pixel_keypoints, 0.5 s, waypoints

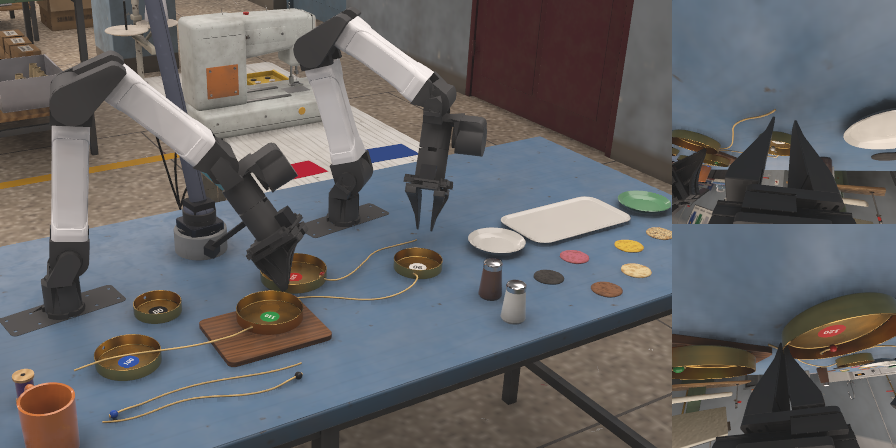R -94 105 1564, 56 80 19, 26 -40 88, 2. L 175 1 1757, -14 99 3, 97 14 -20, 24. Camera 782, 1 -90 -43

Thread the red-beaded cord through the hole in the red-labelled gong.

R405506500444591501447585499 L600388496
